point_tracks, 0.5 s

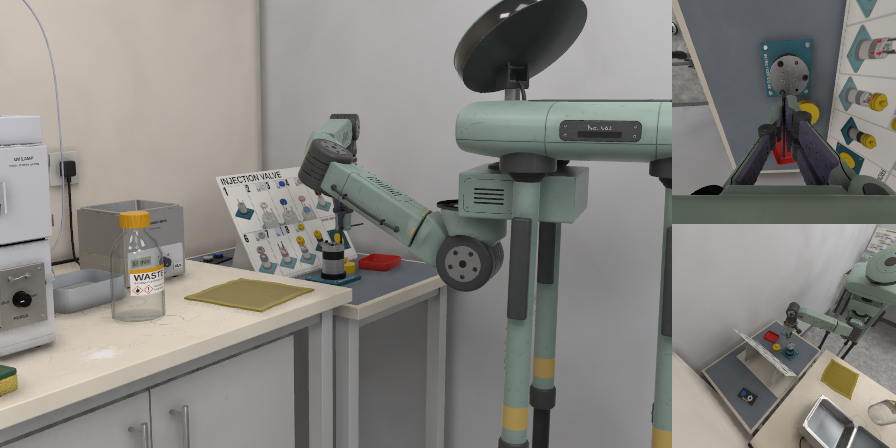R 23 -1 2031, 0 99 16, -77 -10 63, 3. Base. Camera 477, 0 -99 -16
0: (343.7, 175.9, 2.011)
1: (347.2, 223.0, 2.024)
2: (340.4, 222.1, 2.038)
base: (0.000, 0.000, 0.000)

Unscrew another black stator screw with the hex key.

0: (344.4, 173.1, 2.002)
1: (346.6, 220.5, 2.013)
2: (342.6, 219.4, 2.030)
